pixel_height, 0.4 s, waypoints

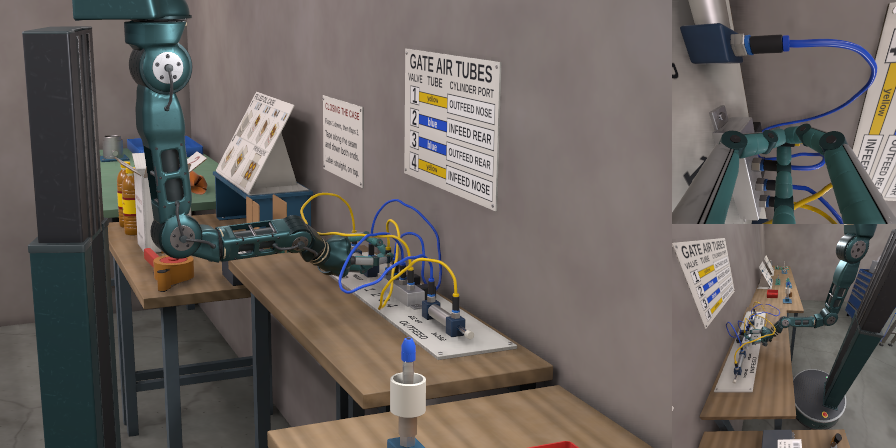R 105 611 2269, 94 7 34, 24 -85 -48, 4, tips 0 -5 147, 6 4 149, -16 10 153. Base. Camera 697, 0 23 97, 100 1 0

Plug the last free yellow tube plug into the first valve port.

R383256080500500500532t500524481i468482467m543475459
